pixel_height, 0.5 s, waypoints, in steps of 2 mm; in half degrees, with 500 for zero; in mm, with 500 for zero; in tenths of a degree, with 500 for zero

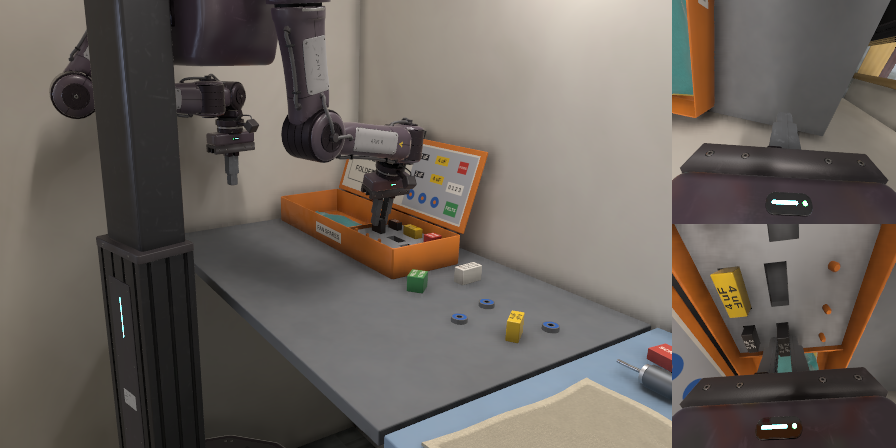R 108 406 1406, -14 96 23, -86 0 -52, 15. L -258 326 1478, 0 100 0, -76 0 -66, 0. Base. Camera 1278, 0 29 96, 100 -1 0

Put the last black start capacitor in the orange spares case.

R379222431500500500496 L231179476500500500503 B500500500
